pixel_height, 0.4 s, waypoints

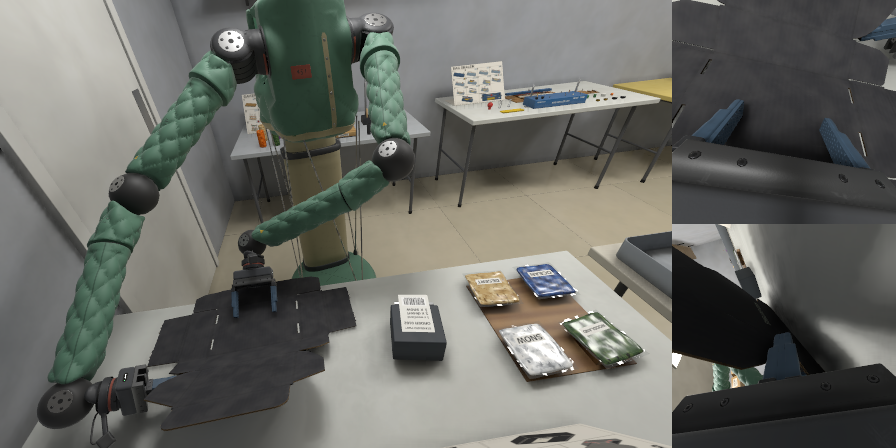R -397 657 350, 89 31 32, -32 95 -4, 0. L -292 691 568, 10 53 -84, -99 0 -12, 100. Base. Camera 709, -5 58 82, 100 8 0

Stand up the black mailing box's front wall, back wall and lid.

R189370074508473518501 L255311012502501500500 B500500500
